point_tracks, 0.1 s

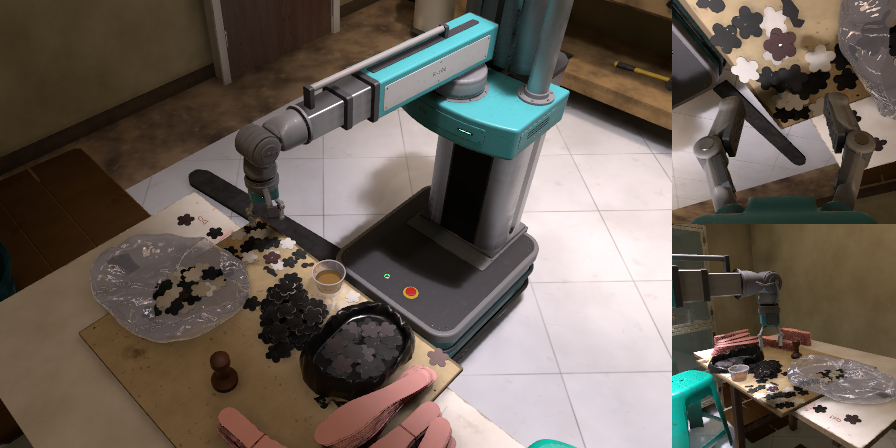R -149 -11 1271, 1 72 70, -94 24 -24, 49. Camera 1026, 0 -72 -70
0: (260.3, 174.7, 1.187)
1: (281.1, 214.2, 1.279)
2: (250.0, 222.0, 1.262)

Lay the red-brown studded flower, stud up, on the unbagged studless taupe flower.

0: (261.6, 185.3, 1.206)
1: (281.9, 223.4, 1.298)
2: (251.3, 231.2, 1.282)
